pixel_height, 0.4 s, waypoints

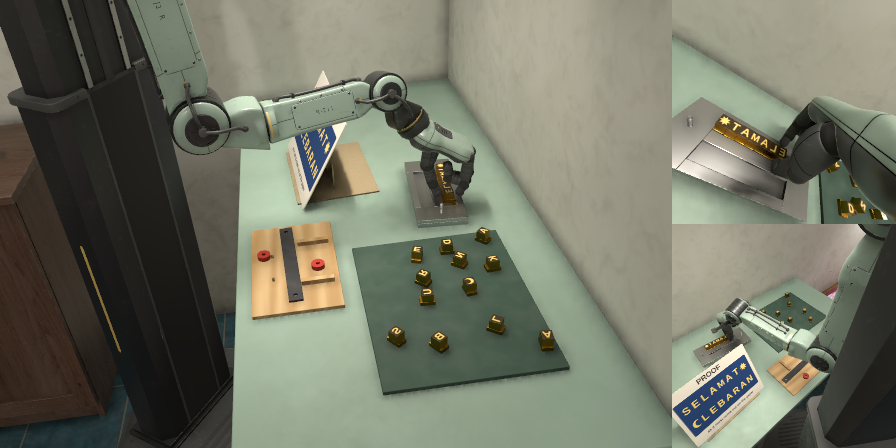R 174 719 1154, 0 100 1, 100 0 -5, 14, tips 19 33 149, 21 79 150, 9 53 80, -14 50 73. Base. Camera 757, -5 56 83, 100 8 0

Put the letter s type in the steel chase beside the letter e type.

R448178067500502500501t500500500i500500500m499498507r500498507 B500500500
